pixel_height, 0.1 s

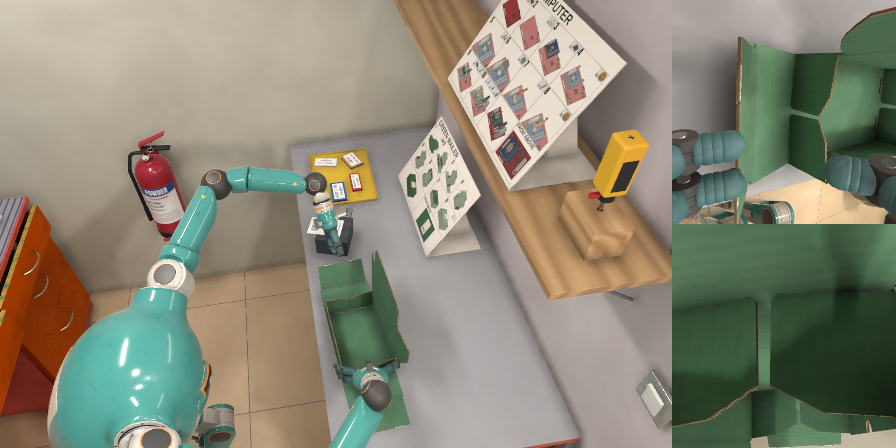R 13 1353 718, -9 71 70, -99 -1 -12, 126, tips 0 -90 136, 12 76 145, -12 82 142. L -54 1268 1055, 28 79 -55, 18 -60 -78, 40, tips 0 30 129, 12 -28 131, -12 -28 130. Base. Camera 1404, -4 73 68, 100 5 0

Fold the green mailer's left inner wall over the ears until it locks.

R365365049500500500500t500510506i500492503m500497502 L332251134499510513499t500499500i500500500m500500500 B500500500
